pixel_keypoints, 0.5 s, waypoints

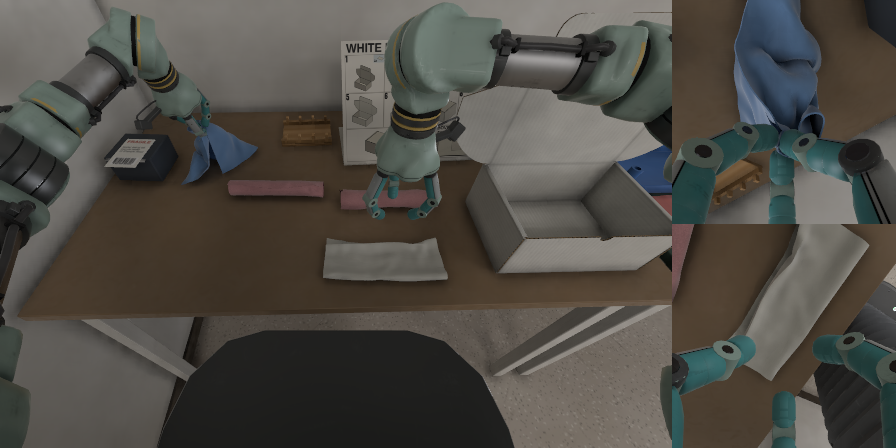R 101 -32 501, 0 64 77, 0 77 -64, 46, tips 0 -31 147, 27 15 146, -27 15 146. L -328 -236 706, 0 26 97, -100 -7 1, 5, tips 0 5 145, 10 -7 147, -11 -8 147. Base. Head 0 50. Camera 534, 0 -64 -77

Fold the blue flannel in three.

R571381502556449504561494496i500500500m500500500 L321262420349317437356318437t500496498i500502500m501503499 B500500500
